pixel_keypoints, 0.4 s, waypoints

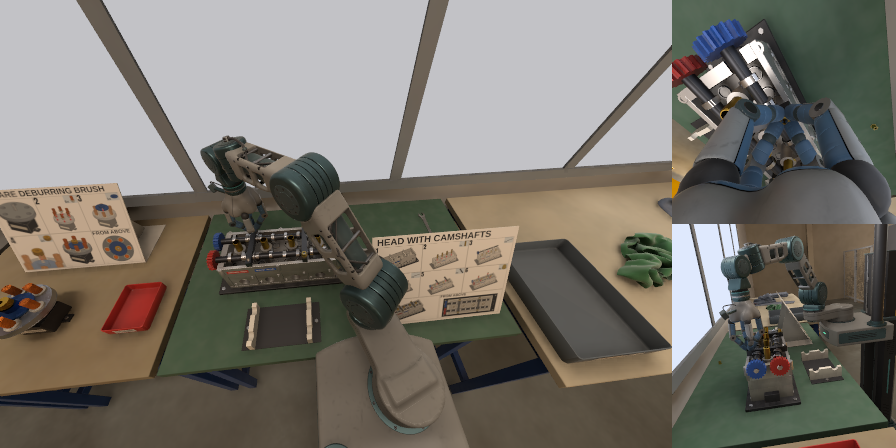R -280 8 747, 0 66 75, 93 -28 25, 6, tips 0 -12 156, 14 0 157, 0 14 157, -13 0 156. Base. Head -6 49. Camera 742, 0 -66 -75

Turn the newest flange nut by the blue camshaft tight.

R404462499412500511421504489t500498500i502500500m500502500r498500500 B500500500 E499500
